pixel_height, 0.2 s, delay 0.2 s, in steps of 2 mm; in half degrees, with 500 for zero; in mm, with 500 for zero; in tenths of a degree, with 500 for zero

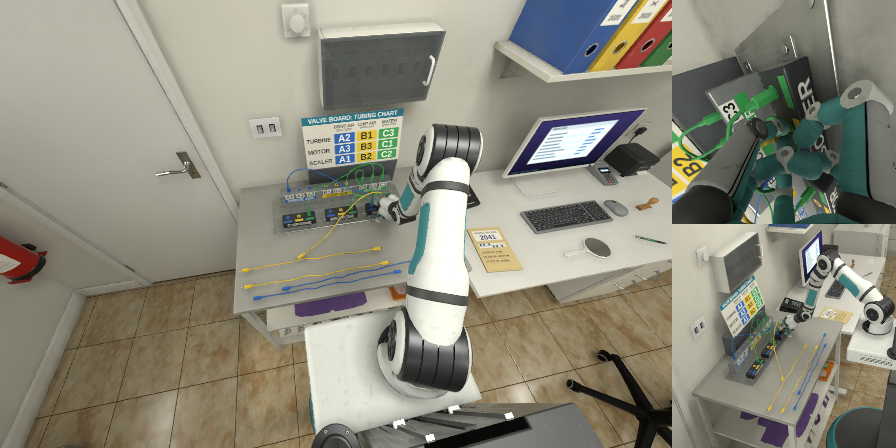R 215 838 728, -10 66 75, -91 24 -34, 15, tips 0 -5 145, 26 -8 108, 16 21 108, -9 12 146, 20 7 93. Base. Camera 1732, 0 81 59, 100 0 0

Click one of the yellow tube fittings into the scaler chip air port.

R382204444499497500486t500517487i500500500m500500500r508488493l500500501 B500500500
